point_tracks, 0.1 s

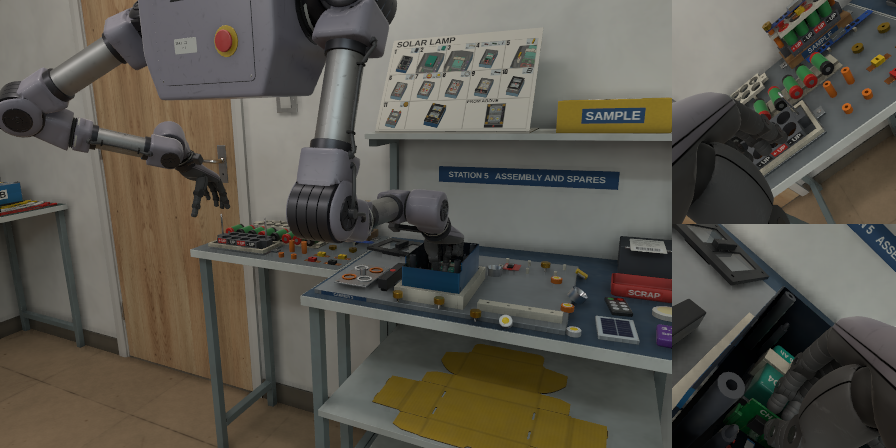R 242 109 1184, 13 92 36, 42 -38 82, 4, tips 15 38 124, 21 56 124, 5 57 126, -12 43 56, -28 41 51. L -345 -42 1389, 3 97 23, -49 22 -85, 96, tips 15 12 123, 26 -105 124, 5 -106 125, -16 -106 122, -40 -102 103. Base. Camera 451, -3 -97 -23
0: (435.5, 222.0, 1.141)
1: (437.0, 271.8, 1.175)
2: (439.6, 267.2, 1.194)
3: (0.015, 0.038, 0.124)
4: (0.021, 0.056, 0.124)
5: (0.005, 0.057, 0.126)
6: (-0.012, 0.043, 0.056)
7: (-0.028, 0.041, 0.051)
10: (205.1, 163.8, 1.361)
11: (193.8, 211.8, 1.340)
12: (223.3, 203.6, 1.438)
13: (0.015, 0.012, 0.123)
14: (0.026, -0.105, 0.124)
15: (0.005, -0.106, 0.125)
16: (-0.016, -0.106, 0.122)
17: (-0.040, -0.102, 0.103)
base: (0.000, 0.000, 0.000)

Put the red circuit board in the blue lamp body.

0: (435.6, 216.6, 1.138)
1: (437.1, 266.7, 1.172)
2: (439.7, 262.0, 1.191)
4: (0.021, 0.057, 0.125)
5: (0.005, 0.056, 0.126)
10: (205.2, 163.8, 1.360)
11: (193.9, 211.8, 1.339)
12: (223.4, 203.6, 1.438)
